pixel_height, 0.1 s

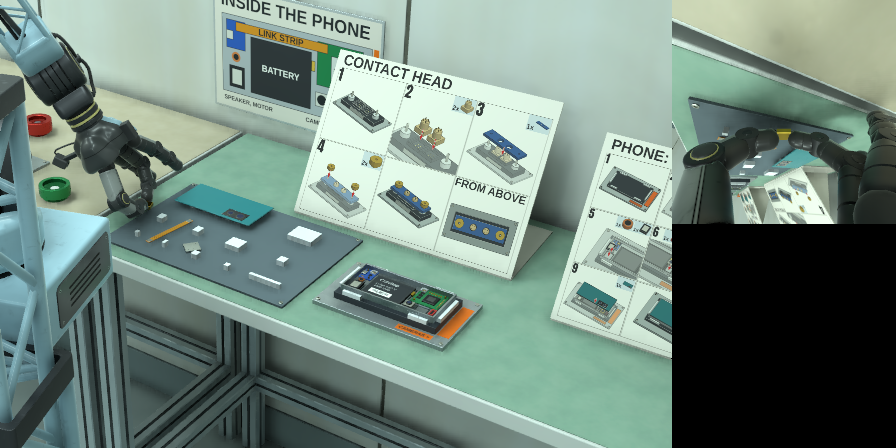R -305 955 1738, 51 86 -1, 15 -8 98, 10, tips 0 -18 158, 30 111 167, 0 15 160, -30 111 167. Camera 975, 2 49 87, 100 -3 0

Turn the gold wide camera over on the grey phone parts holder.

R148196035500502501490t500502498i500500500m500497498r500501500
